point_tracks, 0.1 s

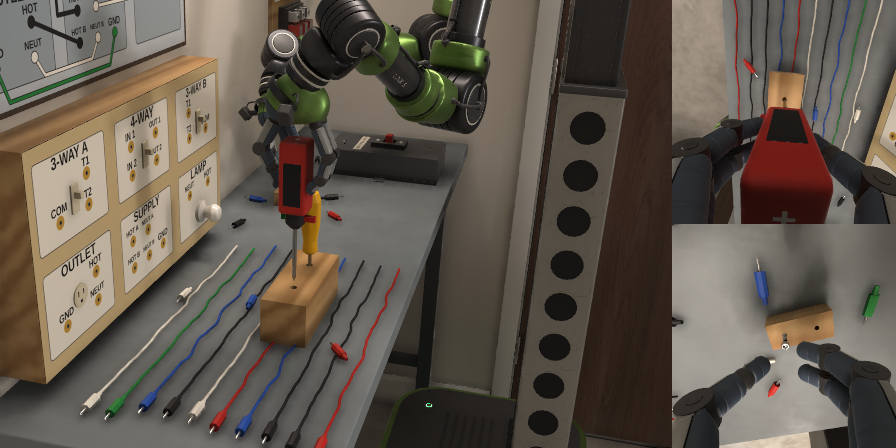R -108 -123 1764, 16 94 30, 40 -34 85, 24, tips 0 -21 145, 12 20 147, -12 20 146. L -57 -63 1209, -3 93 38, -96 -13 23, 35, tips 0 27 145, 12 -25 146, -12 -25 146. Base. Camera 1492, 4 -93 -38
0: (272.7, 107.4, 1.728)
1: (278.5, 166.8, 1.745)
2: (288.0, 160.9, 1.783)
3: (0.000, -0.021, 0.145)
4: (0.012, 0.020, 0.147)
5: (-0.012, 0.020, 0.146)
10: (296.6, 96.2, 1.164)
11: (277.0, 176.4, 1.215)
12: (313.8, 180.9, 1.203)
13: (0.000, 0.027, 0.145)
14: (0.012, -0.025, 0.146)
15: (-0.012, -0.025, 0.146)
base: (0.000, 0.000, 0.000)

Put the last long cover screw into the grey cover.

0: (272.1, 111.1, 1.728)
1: (277.4, 170.6, 1.745)
2: (286.9, 164.7, 1.783)
10: (297.1, 95.0, 1.164)
11: (282.4, 175.9, 1.214)
12: (309.2, 179.1, 1.205)
13: (0.000, -0.007, 0.130)
14: (0.012, 0.005, 0.133)
15: (-0.012, 0.005, 0.133)
